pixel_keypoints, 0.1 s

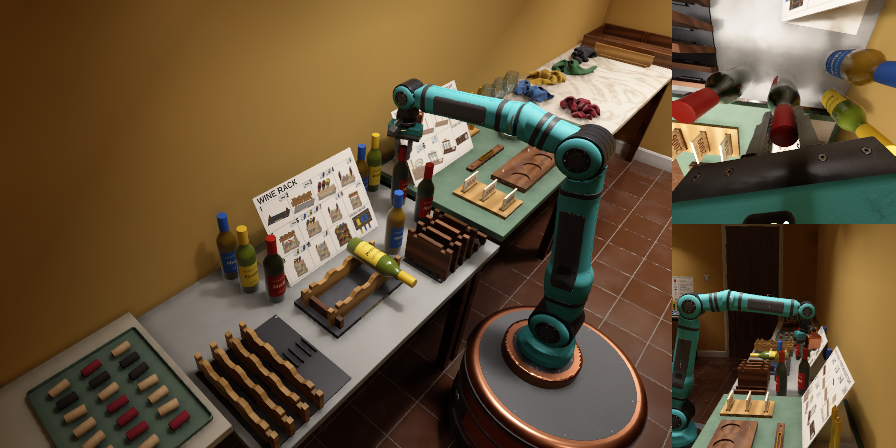R 232 -241 1653, -1 77 63, -92 -25 30, 29. Base. Camera 1085, 1 -77 -64

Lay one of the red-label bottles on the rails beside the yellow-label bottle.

R567334476568383479561383473 B500500500
